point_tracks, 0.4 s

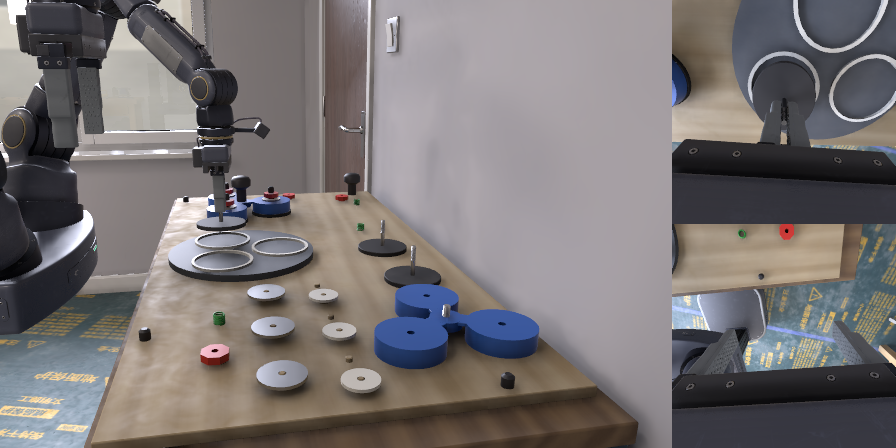R -273 -102 593, -1 96 27, 19 27 -95, 110. L -226 -37 1085, 0 96 27, 13 27 -95, 6. Base. Camera 358, 0 -96 -27
0: (66.0, 8.0, 0.561)
1: (93.5, 122.1, 0.655)
2: (63.3, 134.8, 0.532)
10: (215.8, 142.6, 1.053)
11: (218.8, 205.7, 1.072)
12: (219.7, 202.5, 1.097)
base: (0.000, 0.000, 0.000)

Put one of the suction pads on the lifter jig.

0: (66.0, 8.1, 0.561)
1: (93.6, 122.2, 0.655)
2: (63.5, 134.9, 0.532)
10: (216.5, 142.8, 1.054)
11: (219.6, 205.4, 1.077)
12: (220.3, 203.0, 1.096)
